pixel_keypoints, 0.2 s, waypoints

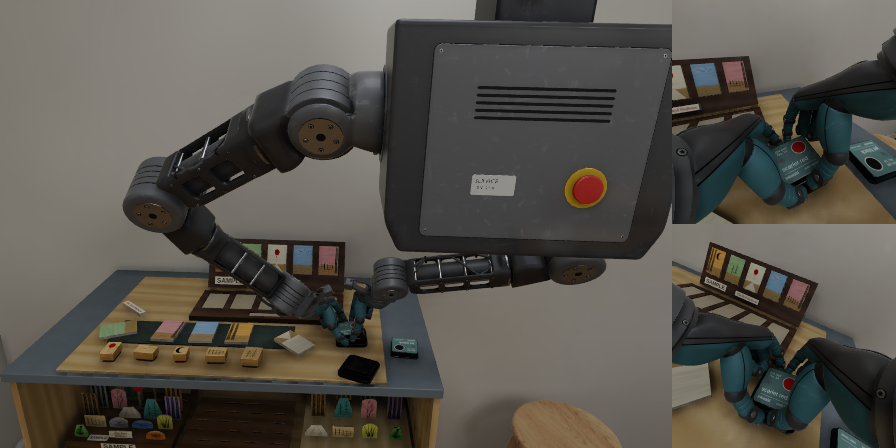R 41 255 1146, -29 91 30, -3 -33 94, 38, tips 15 13 124, 15 86 125, 6 45 63, -10 43 56. L 18 267 1151, 50 83 25, -11 34 -93, 41, tips 23 -10 124, 17 -87 125, 6 -44 68, -10 -41 61. Base. Camera 652, 2 -95 -33

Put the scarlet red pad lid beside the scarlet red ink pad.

R532590499517660506516647492t506553479i508443479m500500500r500500500 L483612499507680500508662495t498500500i500501500m500501500r500501500 B500500500
